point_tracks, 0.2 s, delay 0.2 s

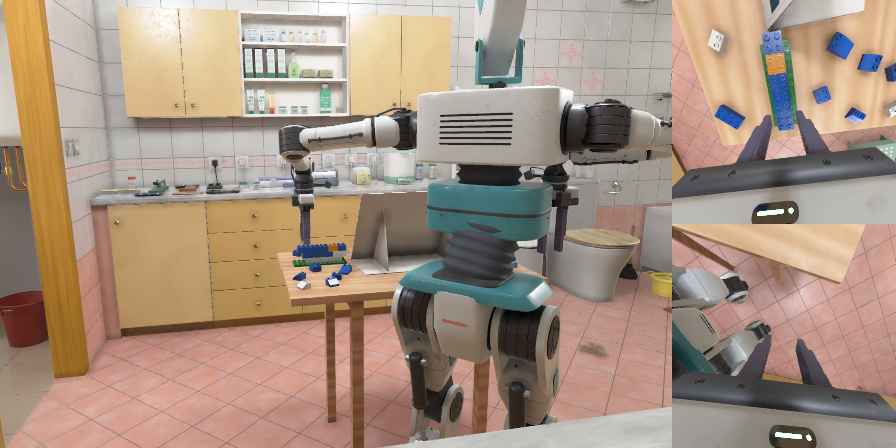R 590 66 1327, 2 98 19, 95 -8 32, 46. L -107 55 1713, 1 98 20, 19 19 -96, 46. Base. Camera 475, -1 -98 -19
0: (552.1, 203.8, 1.304)
1: (539.2, 247.9, 1.317)
2: (558.5, 245.7, 1.338)
10: (303.9, 205.1, 1.689)
11: (306.0, 240.5, 1.681)
12: (303.6, 236.3, 1.744)
base: (0.000, 0.000, 0.000)

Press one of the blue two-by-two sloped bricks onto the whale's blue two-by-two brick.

0: (552.1, 203.9, 1.304)
1: (539.2, 248.1, 1.317)
2: (558.5, 245.9, 1.337)
10: (303.6, 191.3, 1.679)
11: (305.8, 226.8, 1.672)
12: (303.3, 223.2, 1.735)
